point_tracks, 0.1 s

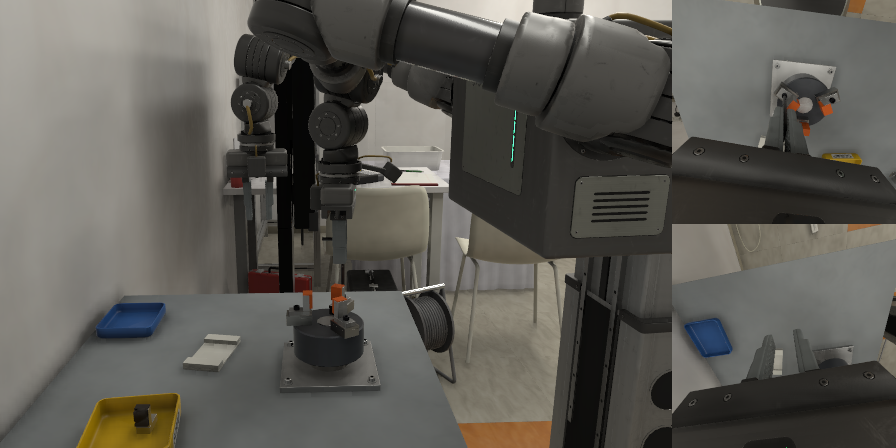R -147 -21 1114, 0 97 25, 99 -3 10, 26. L 6 50 936, 1 97 25, -8 25 -97, 4. Base. Camera 457, 0 -97 -25
0: (255.8, 149.5, 1.084)
1: (246.1, 212.3, 1.112)
2: (270.4, 211.6, 1.116)
10: (338.4, 180.5, 0.907)
11: (338.4, 256.2, 0.925)
12: (339.6, 251.7, 0.948)
base: (0.000, 0.000, 0.000)

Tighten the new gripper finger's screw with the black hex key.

0: (255.9, 149.4, 1.084)
1: (246.2, 212.2, 1.112)
2: (270.4, 211.6, 1.116)
10: (339.5, 180.6, 0.904)
11: (343.0, 255.8, 0.925)
12: (337.0, 252.6, 0.942)
